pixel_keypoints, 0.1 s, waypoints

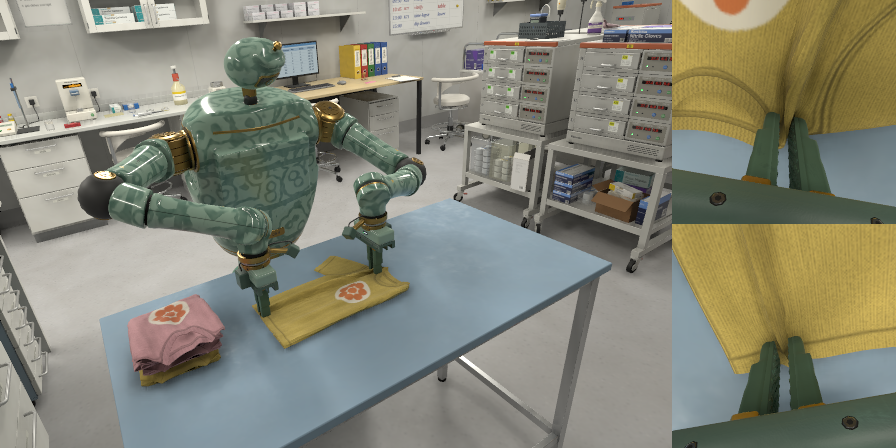R -164 193 998, 7 90 43, 52 33 -79, 10. L 100 110 1126, 8 90 43, -51 -33 79, 10. Base. Camera 606, -7 -90 -43

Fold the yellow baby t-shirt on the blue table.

R421559498426623495430631501 L538503498537563496542568501 B500500500
